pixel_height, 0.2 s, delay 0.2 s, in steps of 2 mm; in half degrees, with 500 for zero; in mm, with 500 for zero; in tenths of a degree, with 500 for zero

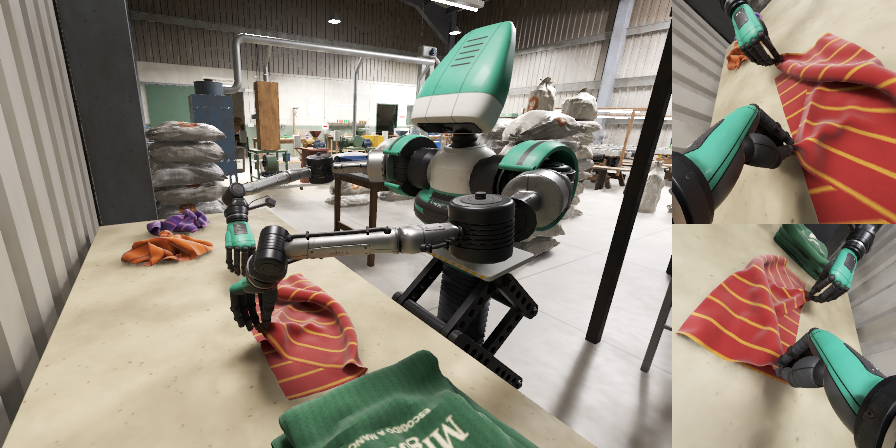R -238 393 837, -1 100 0, 39 0 -92, 0, tips 15 45 124, 22 53 126, 3 48 125, -13 47 121, -28 49 109. L -144 389 586, 0 100 0, 56 0 -83, 0, tips 15 -41 124, 22 -52 126, 4 -49 125, -13 -47 122, -28 -49 109. Base. Camera 1268, 0 29 96, 100 -1 0

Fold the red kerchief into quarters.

R250265445t506538478i497475487m502491495r500500500 L269316447500495500500t505463479i496525488m501510494r500500500l500499500 B500500500
